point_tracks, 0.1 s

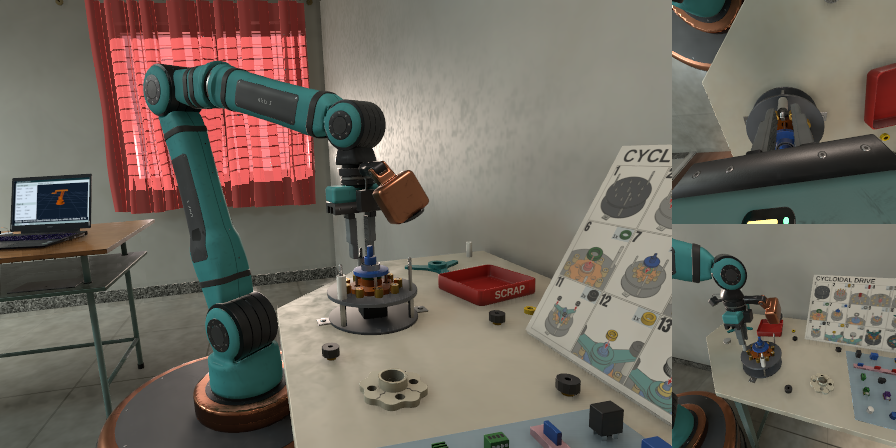R 47 48 781, 6 98 16, 94 -11 33, 21. Camera 282, -6 -98 -17
0: (357.4, 183.8, 0.761)
1: (350.4, 251.0, 0.774)
2: (370.9, 248.1, 0.787)

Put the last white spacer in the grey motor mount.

0: (363.5, 165.0, 0.769)
1: (356.4, 231.9, 0.782)
2: (376.7, 229.3, 0.795)
